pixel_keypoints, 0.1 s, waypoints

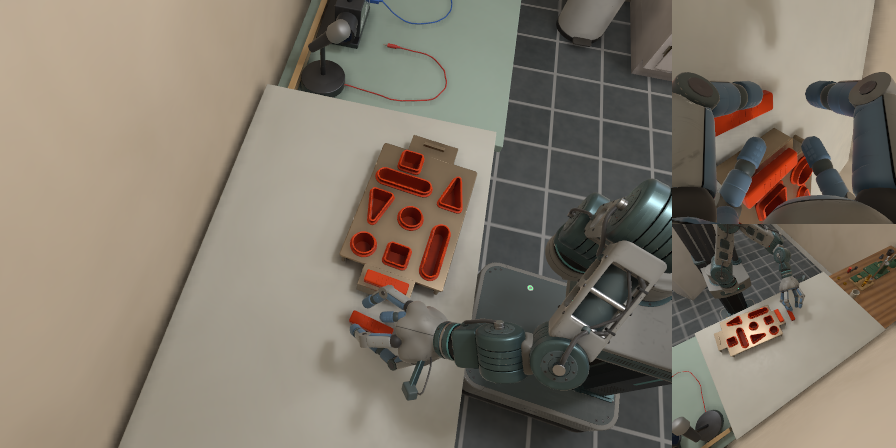R 70 187 885, -66 0 75, -12 -99 -11, 58, tips 0 -38 158, 39 0 158, 0 38 158, -39 0 157. Base. Camera 961, 1 -42 -91

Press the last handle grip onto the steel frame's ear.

R580653530533664526528611527t500500500i500500500m500500500r500500501 B500500500
